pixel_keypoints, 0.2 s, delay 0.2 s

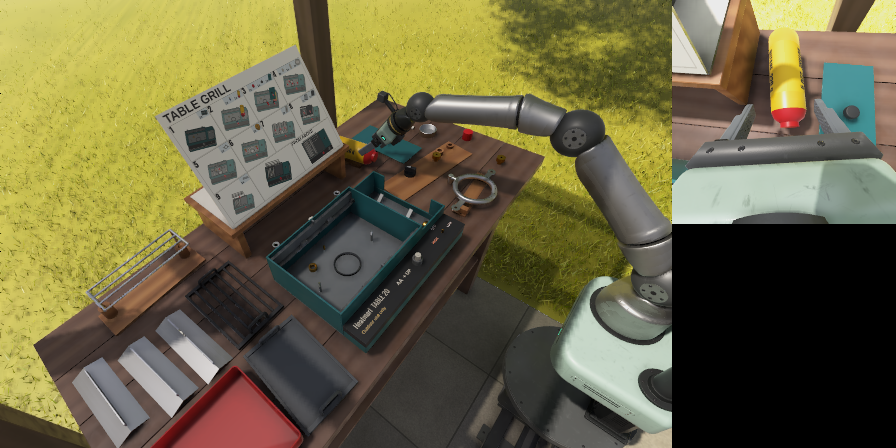R 108 -255 1134, -53 24 81, 52 -66 54, 85. Base. Camera 775, -7 -66 -75

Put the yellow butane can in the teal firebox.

R554356521521395519536369519 B500500500
